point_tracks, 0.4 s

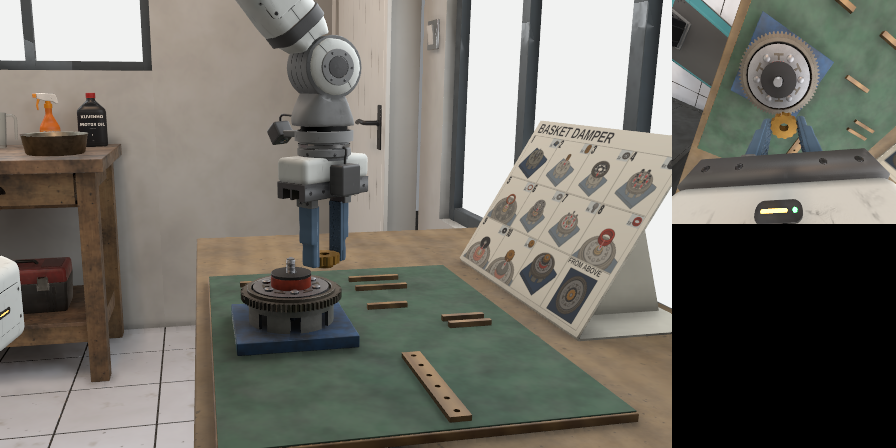R -14 37 835, 0 98 20, 68 -15 71, 36. Base. Camera 1155, 0 -98 -21
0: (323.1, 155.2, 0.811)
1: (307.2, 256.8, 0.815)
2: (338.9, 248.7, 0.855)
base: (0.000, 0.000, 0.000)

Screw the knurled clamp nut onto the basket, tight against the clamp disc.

0: (289.7, 144.2, 0.844)
1: (284.8, 239.4, 0.861)
2: (296.2, 236.9, 0.876)
